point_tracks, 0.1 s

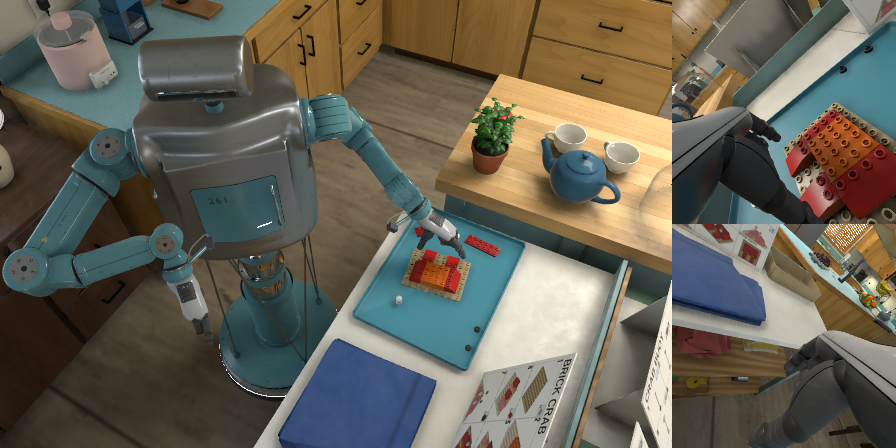R -302 229 1309, 6 63 78, 34 72 -60, 54, tips 15 0 124, 16 95 125, 6 43 74. L 285 73 1529, 15 65 75, -91 -19 35, 72, tips 15 13 123, 15 -105 123, 6 -44 74. Base. Camera 2130, -6 -62 -78
0: (190.8, 294.6, 1.216)
1: (200.9, 309.0, 1.332)
2: (207.5, 335.5, 1.287)
3: (0.015, 0.000, 0.124)
4: (0.016, 0.095, 0.125)
5: (0.006, 0.043, 0.074)
10: (440.0, 221.0, 1.439)
11: (424.1, 246.4, 1.545)
12: (457.6, 253.6, 1.512)
13: (0.015, 0.013, 0.123)
14: (0.015, -0.105, 0.123)
15: (0.006, -0.044, 0.074)
base: (0.000, 0.000, 0.000)

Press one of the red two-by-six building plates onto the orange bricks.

0: (190.9, 294.7, 1.216)
1: (201.0, 308.9, 1.332)
2: (207.7, 335.7, 1.287)
3: (0.015, -0.001, 0.124)
10: (440.6, 218.8, 1.432)
11: (426.0, 244.9, 1.537)
12: (456.6, 251.2, 1.507)
13: (0.015, 0.007, 0.124)
14: (0.015, -0.093, 0.125)
15: (0.006, -0.043, 0.073)
